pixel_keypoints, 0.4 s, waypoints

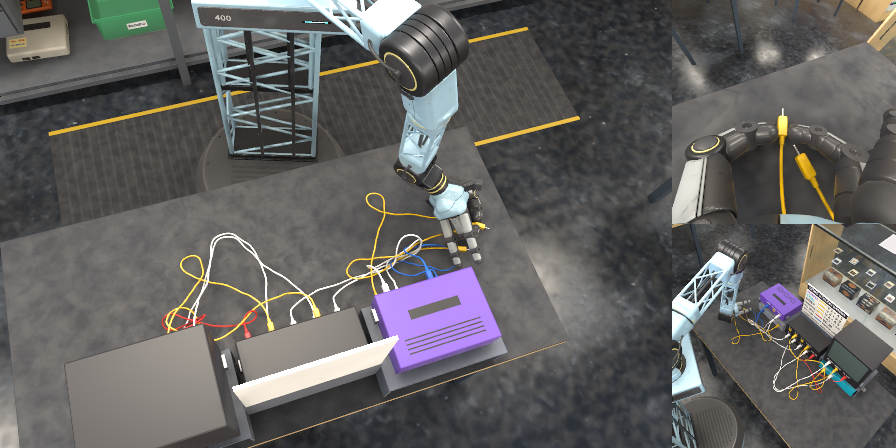R 382 3 1519, 68 56 48, -28 80 -53, 10, tips 0 -19 158, 30 125 157, 0 14 161, -30 126 156. Base. Camera 1374, 6 -41 -91

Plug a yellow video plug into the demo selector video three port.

R614463501640497500639506503t500522486i500493506m500465474r500492507 B500500500
